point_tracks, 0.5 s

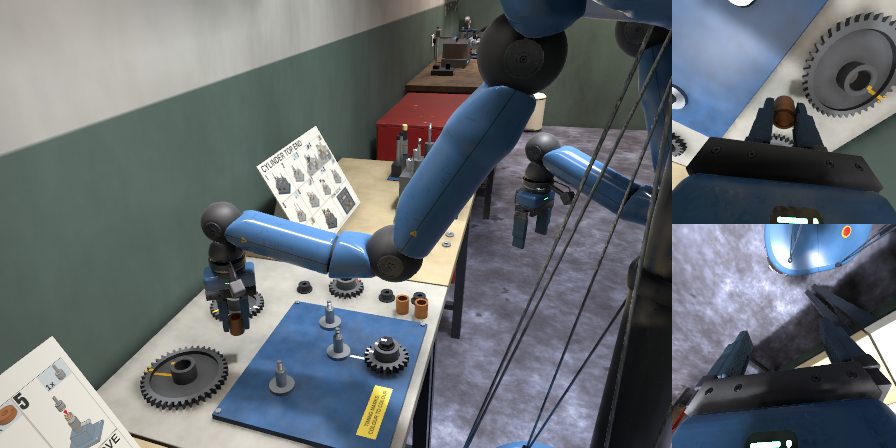R 482 29 1260, 4 90 43, -76 31 -57, 94. L -201 198 1025, 3 90 43, -98 11 -15, 29. Base. Camera 697, -4 -90 -43
0: (535.7, 189.9, 1.208)
1: (541.4, 227.6, 1.293)
2: (516.6, 242.4, 1.227)
10: (227.9, 269.7, 0.973)
11: (222.8, 322.6, 1.021)
12: (247.5, 319.3, 1.029)
base: (0.000, 0.000, 0.000)

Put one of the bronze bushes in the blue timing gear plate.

0: (535.8, 189.9, 1.208)
1: (541.4, 227.6, 1.293)
2: (516.6, 242.4, 1.228)
10: (258.0, 281.9, 0.890)
11: (254.1, 338.6, 0.938)
12: (275.2, 335.6, 0.944)
